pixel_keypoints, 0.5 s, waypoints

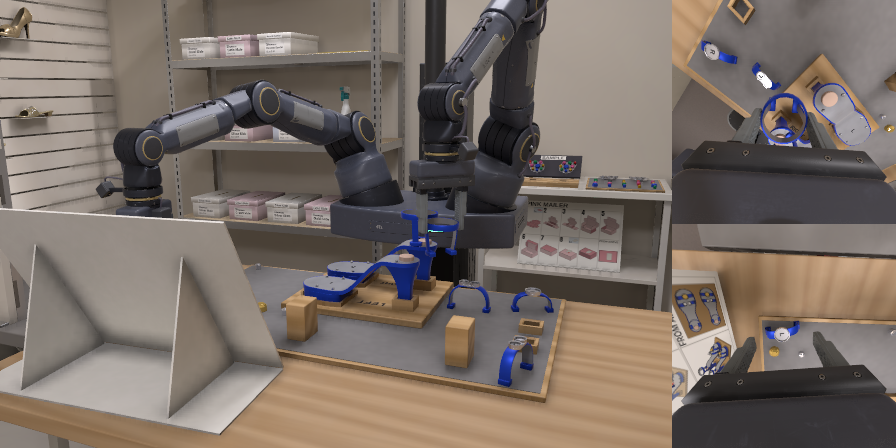R -346 81 1128, 2 98 22, 29 -21 93, 82. L 196 2 1127, 3 98 21, -96 8 -25, 62. Base. Camera 1199, -2 -98 -22

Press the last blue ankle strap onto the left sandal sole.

L571379470562483453581473488 B500500500
